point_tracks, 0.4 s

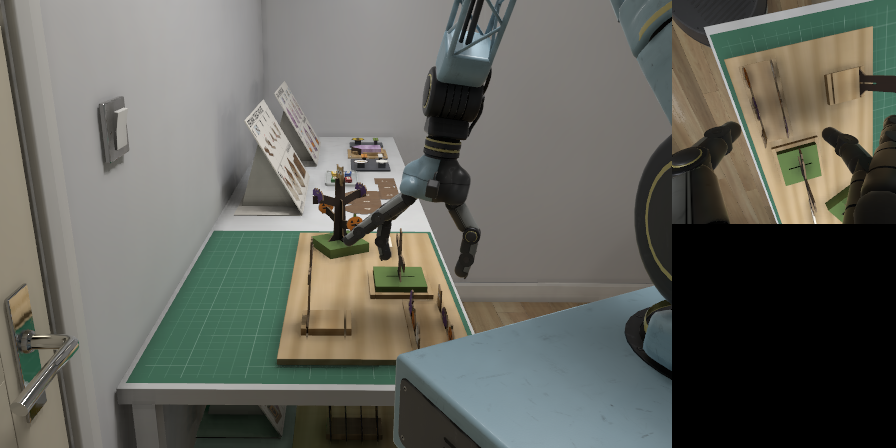R 149 56 1076, -14 95 27, -95 -20 23, 111, tips 0 -71 176, 30 125 157, 0 63 178, -30 125 157. Camera 538, 0 -95 -32
0: (433.5, 188.1, 1.044)
1: (458.7, 263.6, 1.061)
2: (384.3, 247.5, 1.091)
3: (0.000, -0.071, 0.176)
4: (0.030, 0.125, 0.157)
5: (0.000, 0.063, 0.178)
6: (-0.030, 0.125, 0.157)

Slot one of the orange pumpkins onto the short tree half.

0: (425.7, 220.4, 1.057)
1: (443.4, 291.7, 1.080)
2: (385.4, 283.8, 1.079)
3: (0.000, -0.058, 0.176)
5: (0.000, 0.045, 0.178)
